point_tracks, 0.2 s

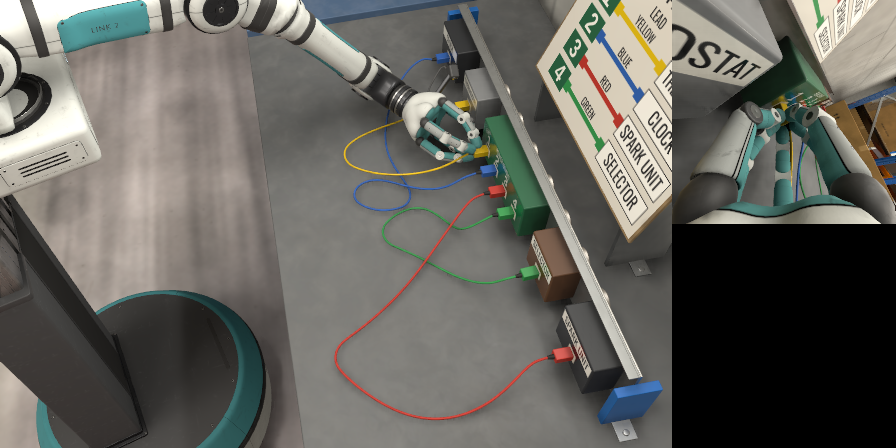R 255 -144 1287, 74 59 -32, -67 61 -43, 11, tips 0 -10 144, 12 -2 148, 9 12 145, -10 11 147, -13 -3 148. Base. Camera 1016, -7 -60 -80
0: (420.8, 112.3, 1.326)
1: (475.4, 141.8, 1.294)
2: (466.0, 150.9, 1.281)
3: (0.000, -0.010, 0.144)
4: (0.012, -0.002, 0.148)
5: (0.009, 0.012, 0.145)
6: (-0.010, 0.011, 0.147)
7: (-0.013, -0.003, 0.148)
base: (0.000, 0.000, 0.000)

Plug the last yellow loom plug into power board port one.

0: (420.1, 112.3, 1.325)
1: (473.1, 143.4, 1.291)
2: (466.9, 149.3, 1.282)
3: (0.000, -0.009, 0.143)
4: (0.001, 0.000, 0.141)
5: (0.004, 0.006, 0.142)
6: (-0.002, 0.004, 0.142)
7: (-0.002, -0.001, 0.141)
